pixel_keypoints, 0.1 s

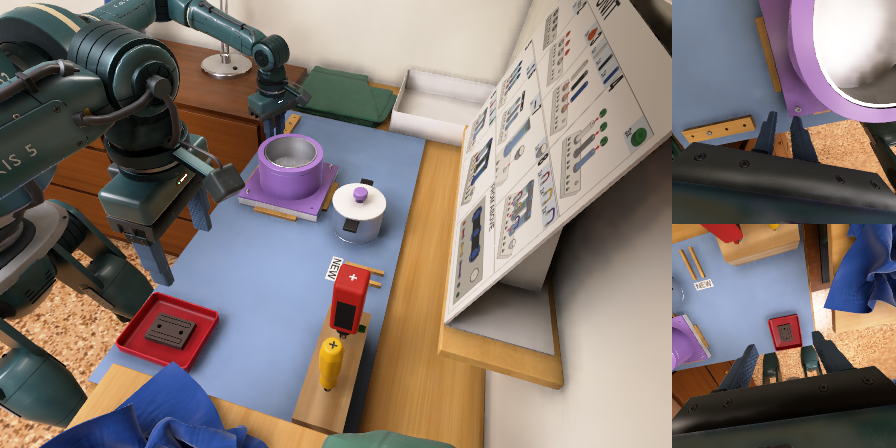R -176 26 465, -6 70 72, -27 68 -68, 76. L -151 -216 1004, -7 69 72, -68 50 -54, 20. Base. Camera 654, 7 -70 -71

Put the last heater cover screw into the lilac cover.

R320406500 L442289539439359534449349536 B500500500
